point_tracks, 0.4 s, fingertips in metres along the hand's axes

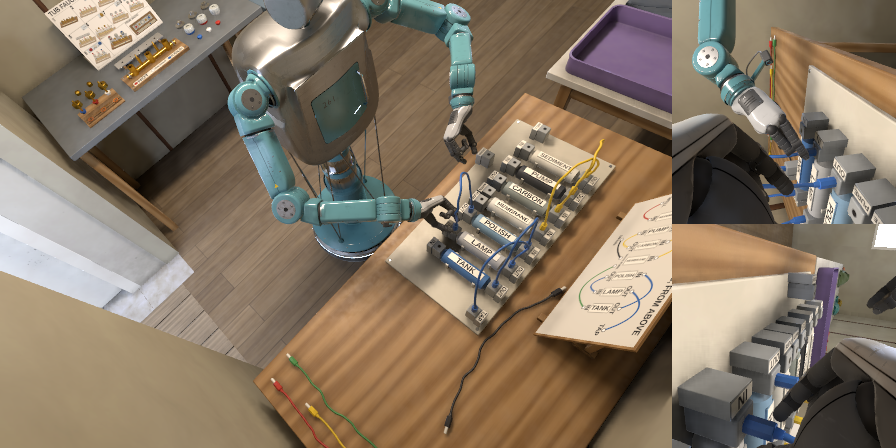R 342 -1 1138, 76 61 24, 55 -79 28, 13, tips 15 27 124, 15 67 126, 7 44 69. L 391 -204 1147, 58 77 27, 73 -63 25, 18, tips 15 -24 124, 15 -70 126, 6 -43 74. Base. Camera 1147, -20 -46 -87
0: (422.7, 197.2, 1.110)
1: (448.8, 227.3, 1.133)
2: (454.1, 218.3, 1.143)
3 thumb: (0.015, 0.027, 0.124)
4 index: (0.015, 0.067, 0.126)
5 middle: (0.007, 0.044, 0.069)
10: (447.0, 119.9, 1.115)
11: (471.4, 150.3, 1.152)
12: (463.2, 157.9, 1.142)
13 thumb: (0.015, -0.024, 0.124)
14 index: (0.015, -0.070, 0.126)
15 middle: (0.006, -0.043, 0.074)
base: (0.000, 0.000, 0.000)

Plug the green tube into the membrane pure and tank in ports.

0: (410.5, 187.2, 1.101)
1: (437.0, 218.2, 1.123)
2: (443.1, 208.1, 1.134)
3 thumb: (0.016, 0.023, 0.125)
4 index: (0.015, 0.069, 0.125)
5 middle: (0.006, 0.044, 0.075)
10: (442.6, 121.8, 1.098)
11: (463.9, 150.3, 1.157)
12: (458.7, 158.5, 1.141)
13 thumb: (0.015, -0.023, 0.124)
14 index: (0.015, -0.069, 0.125)
